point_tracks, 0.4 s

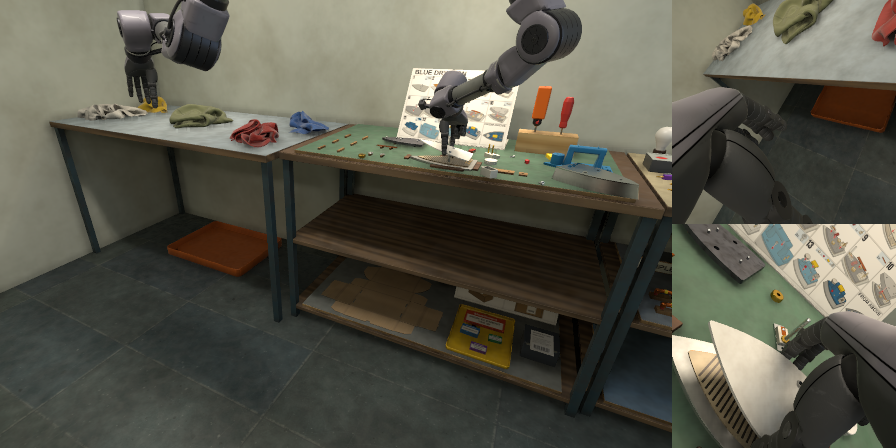R 360 -248 1216, 5 91 42, 41 -40 82, 79, tips 14 2 124, 25 95 126, 5 96 125, -12 42 57, -28 40 53. L -552 -369 1126, -1 90 43, 47 38 -80, 96, tips 15 12 123, 26 -105 124, 5 -106 125, -16 -106 122, -40 -102 103. Base. Camera 1141, 1 -90 -43
0: (448.4, 108.8, 1.165)
1: (443.0, 150.5, 1.175)
2: (448.0, 143.3, 1.256)
3: (0.014, 0.002, 0.124)
4: (0.025, 0.095, 0.126)
5: (0.005, 0.096, 0.125)
6: (-0.012, 0.042, 0.057)
7: (-0.028, 0.040, 0.053)
10: (143.7, 57.1, 1.074)
11: (153.7, 103.1, 1.079)
12: (150.8, 98.3, 1.172)
13: (0.015, 0.012, 0.123)
14: (0.026, -0.105, 0.124)
15: (0.005, -0.106, 0.125)
16: (-0.016, -0.106, 0.122)
17: (-0.040, -0.102, 0.103)
base: (0.000, 0.000, 0.000)

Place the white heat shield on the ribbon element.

0: (448.8, 108.8, 1.165)
1: (443.7, 150.1, 1.180)
2: (448.0, 143.8, 1.250)
3: (0.016, 0.003, 0.125)
4: (0.025, 0.097, 0.126)
5: (0.005, 0.093, 0.126)
6: (-0.012, 0.041, 0.060)
7: (-0.028, 0.039, 0.054)
10: (143.7, 57.1, 1.074)
11: (153.8, 103.1, 1.079)
12: (150.8, 98.3, 1.172)
